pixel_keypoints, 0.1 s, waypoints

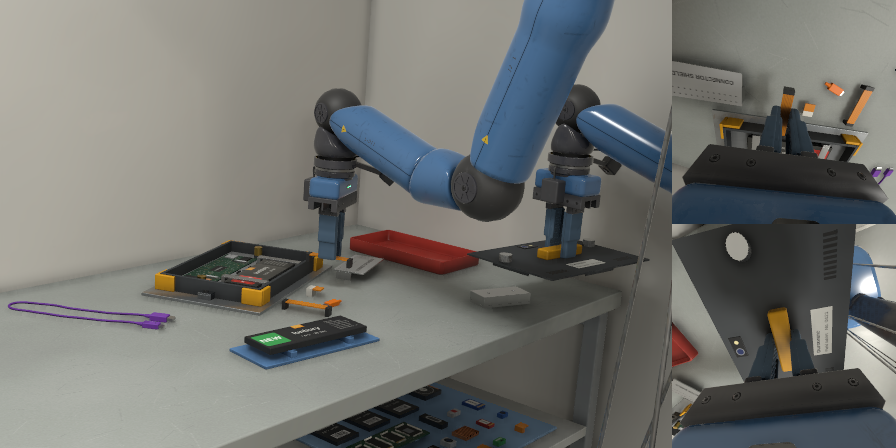R 360 38 1577, -6 97 22, 63 21 -75, 21. L -10 42 1590, -6 97 22, -35 18 -92, 13. Base. Camera 1317, 6 -97 -22

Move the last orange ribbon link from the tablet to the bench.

R729424500716532495726536505 L506459501499569504504566497 B500500500
